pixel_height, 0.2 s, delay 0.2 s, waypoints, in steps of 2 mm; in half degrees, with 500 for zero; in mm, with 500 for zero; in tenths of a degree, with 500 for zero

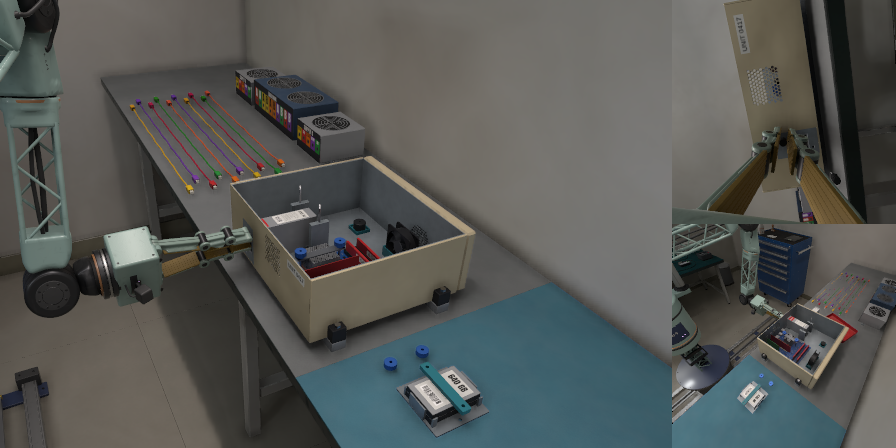R -164 623 945, 87 0 49, -15 95 26, 13. Base. Camera 1512, 2 52 85, 100 -5 0

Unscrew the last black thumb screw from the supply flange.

R237237448434501462490 B500500500
